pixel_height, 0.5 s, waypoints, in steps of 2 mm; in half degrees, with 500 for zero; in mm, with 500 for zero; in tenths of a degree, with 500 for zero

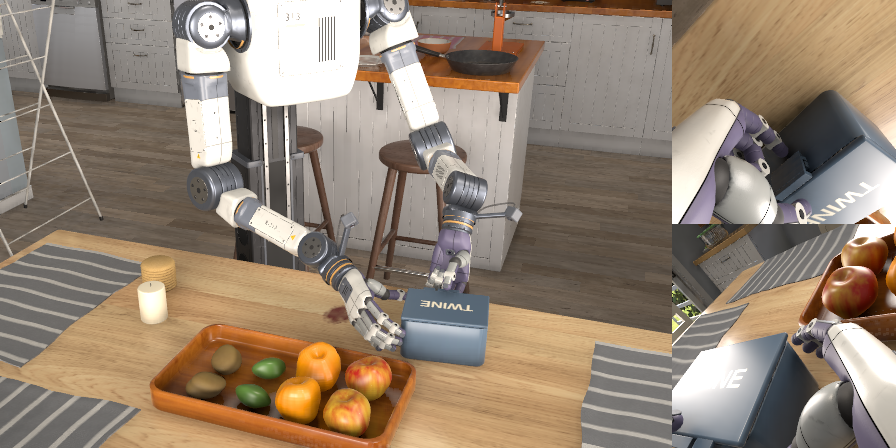R 129 709 1185, 91 38 -19, -21 0 -98, 96, tips 15 -21 118, 21 117 116, 4 119 117, -13 120 113, -28 115 94. L 208 692 1229, -36 24 -90, -9 -97 -23, 28, tips 15 -18 124, 15 -77 126, 6 -44 74, -10 -40 66, -21 -39 59. Base. Camera 1535, 0 40 91, 100 0 0

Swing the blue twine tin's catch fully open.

R406315412500500500500t500495498i500501499m500501500r500500500l499502498 L446295421500500500492t500495500i500506500m500500500r500500500l499500500 B500500500
